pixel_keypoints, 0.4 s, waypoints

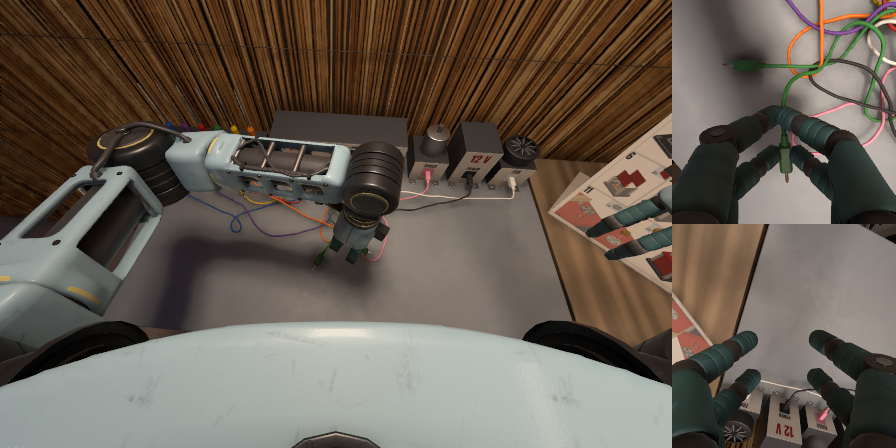R 420 18 359, 0 45 89, -95 27 -13, 40, tips 18 -28 131, 19 28 131, -19 28 131, -19 -29 131. L 30 37 494, -7 41 91, 51 -77 38, 0, tips 19 0 131, 19 -8 133, -19 -9 130, -19 12 130. Base. Head 0 63. Camera 542, 0 -45 -89

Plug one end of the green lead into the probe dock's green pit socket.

R884447500801509500767527499i500500500m500500500r500499500 L463445564467487546466500544t500466470i500549446m500544456r500455457 B500500500
